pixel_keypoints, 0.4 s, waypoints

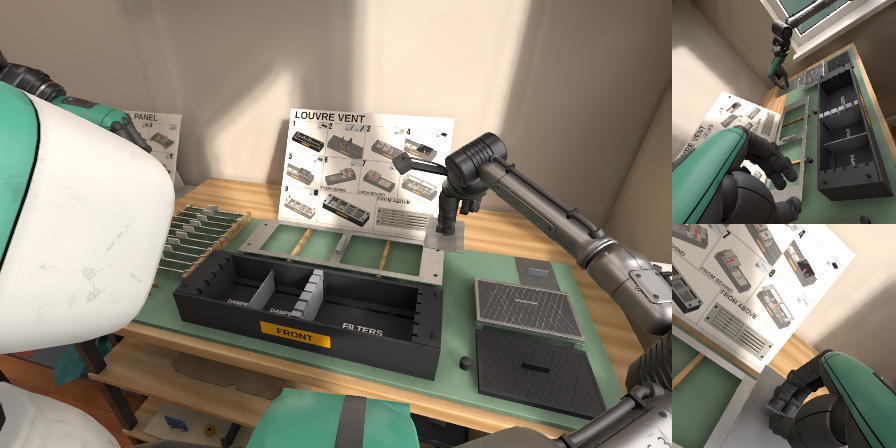R 216 5 693, 3 81 59, 28 -58 77, 0, tips 15 40 124, 24 54 125, 6 54 125, -10 42 57, -22 42 51. L -344 -82 586, 21 82 53, -97 25 1, 14, tips 15 -32 124, 24 -61 126, 7 -61 125, -10 -40 66, -21 -39 59. Base. Camera 499, -1 -85 -52

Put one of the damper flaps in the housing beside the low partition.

R565429473559516475561507475t501514495i499495498m500494497r500501499l501499501 L250316500282429500303420500t500500500i500500500m500500500r500499499l500500500
